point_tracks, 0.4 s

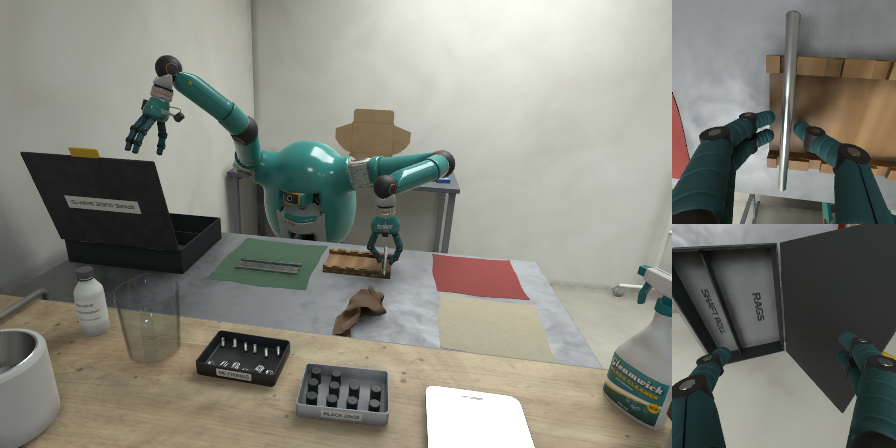R -546 -217 1246, -32 94 14, -15 10 -98, 120, tips 0 -69 145, 12 68 147, -12 68 146. L 157 109 1375, 4 94 34, -99 -2 16, 20, tips 0 19 145, 12 -18 146, -12 -19 147. Base. Camera 621, 3 -93 -36
0: (157.0, 107.3, 1.230)
1: (159.2, 149.6, 1.315)
2: (131.1, 145.9, 1.177)
3: (0.000, -0.069, 0.145)
4: (0.012, 0.068, 0.147)
5: (-0.012, 0.068, 0.146)
10: (384.4, 221.9, 1.334)
11: (378.0, 257.1, 1.378)
12: (390.7, 257.5, 1.372)
13: (0.000, 0.019, 0.145)
14: (0.012, -0.018, 0.146)
15: (-0.012, -0.019, 0.147)
base: (0.000, 0.000, 0.000)

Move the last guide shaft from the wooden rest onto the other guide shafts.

0: (157.0, 107.3, 1.230)
1: (159.3, 149.5, 1.316)
2: (131.1, 145.9, 1.178)
3: (0.000, -0.069, 0.146)
10: (384.3, 222.6, 1.335)
11: (379.3, 257.9, 1.378)
12: (389.3, 258.2, 1.373)
13: (0.000, 0.014, 0.145)
14: (0.012, -0.014, 0.146)
15: (-0.012, -0.014, 0.147)
